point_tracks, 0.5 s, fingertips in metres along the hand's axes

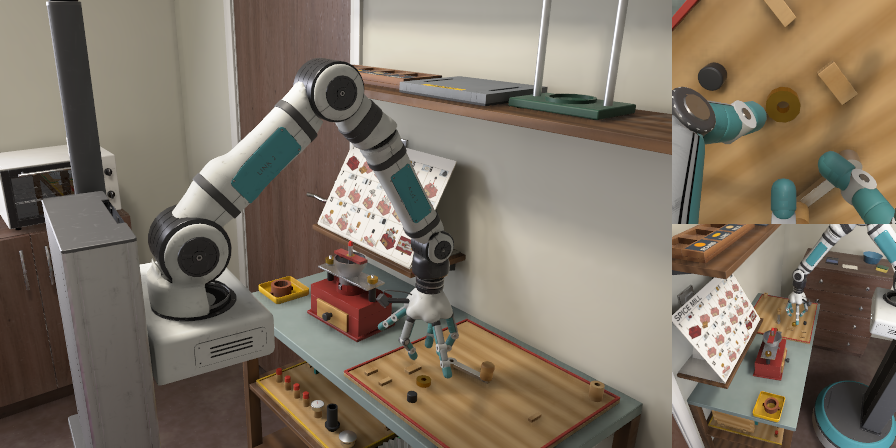R 198 277 1353, -1 94 34, 85 -18 50, 48, tips 0 -32 147, 113 -37 129, 19 26 147, -19 26 146, -112 -36 130. Camera 818, 0 -94 -34
0: (427.5, 299.6, 1.312)
1: (412.4, 352.6, 1.336)
2: (436.2, 344.0, 1.370)
3 thumb: (0.000, -0.032, 0.147)
4 index: (0.113, -0.037, 0.129)
5 middle: (0.019, 0.026, 0.147)
6 ring: (-0.019, 0.026, 0.146)
7 little: (-0.112, -0.036, 0.130)

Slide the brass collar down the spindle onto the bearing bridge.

0: (426.8, 305.4, 1.316)
1: (412.0, 358.2, 1.340)
2: (435.7, 349.3, 1.374)
4 index: (0.112, -0.036, 0.129)
7 little: (-0.114, -0.037, 0.128)
